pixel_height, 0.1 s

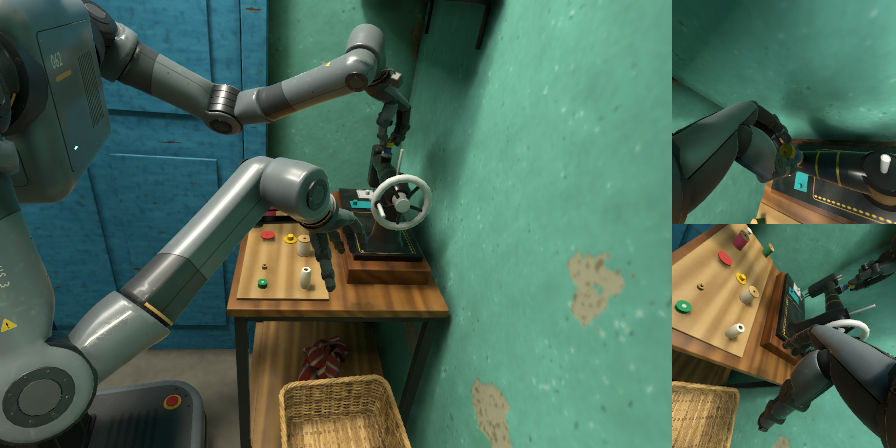R 46 414 567, 34 94 -8, 26 -1 97, 96, tips 17 -13 122, 29 106 123, 6 107 125, -18 107 121. L 153 273 881, 0 100 -1, -74 0 -68, 24, tips 16 -26 124, 25 -67 125, 6 -66 125, -13 -40 65. Base. Camera 548, 5 50 86, 100 -10 0

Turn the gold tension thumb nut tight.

R338263135t500500500i500500500m500500500r500500500 L389139275501471500493t500496500i500503500m500502499r500500502 B500500500
